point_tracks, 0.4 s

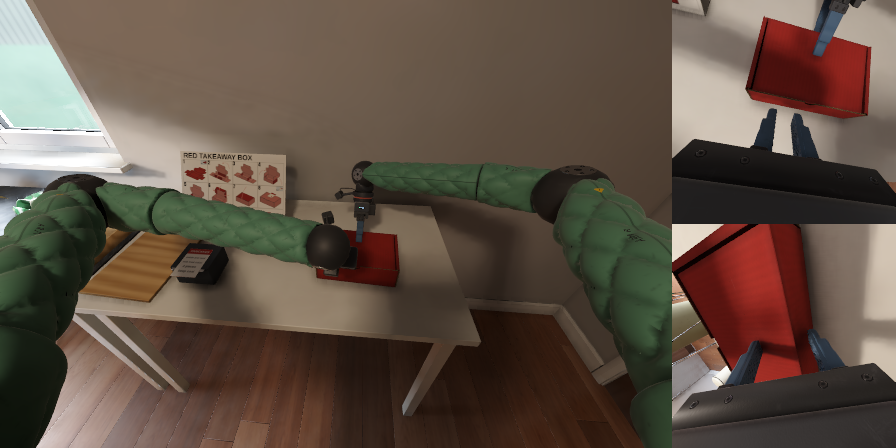R 82 40 861, -6 97 23, 13 -23 97, 65. L 2 102 670, 9 28 96, 99 9 -12, 22. Base. Head 5 38. Camera 643, 0 -78 -62
0: (361.6, 200.2, 0.833)
1: (358.1, 237.9, 0.820)
2: (359.0, 231.3, 0.902)
10: (331.2, 253.7, 0.555)
11: (343.5, 261.6, 0.667)
12: (328.2, 259.8, 0.672)
base: (0.000, 0.000, 0.000)
head: (0.088, 0.662)

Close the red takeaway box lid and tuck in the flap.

0: (365.3, 192.2, 0.789)
1: (361.8, 231.8, 0.796)
2: (362.8, 222.3, 0.873)
10: (302.1, 248.0, 0.564)
11: (320.5, 259.8, 0.673)
12: (302.8, 253.1, 0.683)
